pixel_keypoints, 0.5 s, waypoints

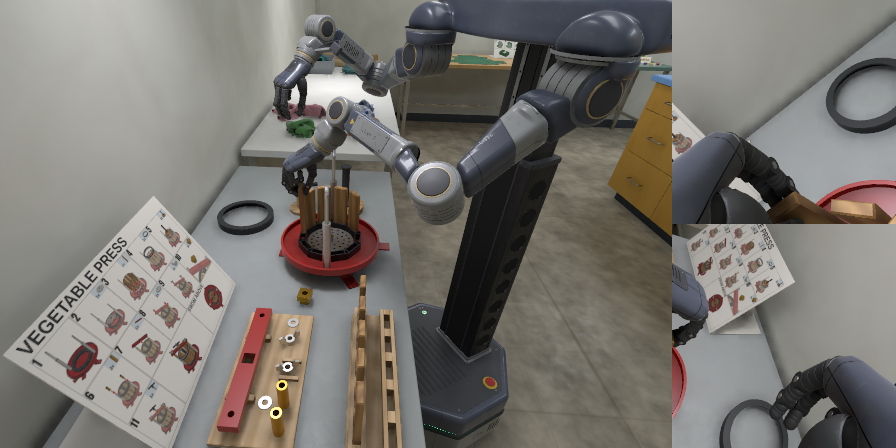R -122 -318 1030, -2 83 55, -75 35 -56, 27, tips 15 26 125, 24 68 126, 6 68 125, -10 41 66, -21 39 60. L -92 -89 948, -1 83 55, 100 5 -5, 7, tips 16 -35 124, 23 -57 126, 6 -57 125, -10 -43 56, -22 -42 51. Base. Camera 666, 1 -83 -55

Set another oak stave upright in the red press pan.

R454266500464331502449335497t500500500m500500500r500500500l501500499 L463387502467452503460451503t503480492i498513495m499508496r500500500l500500500 B500500500
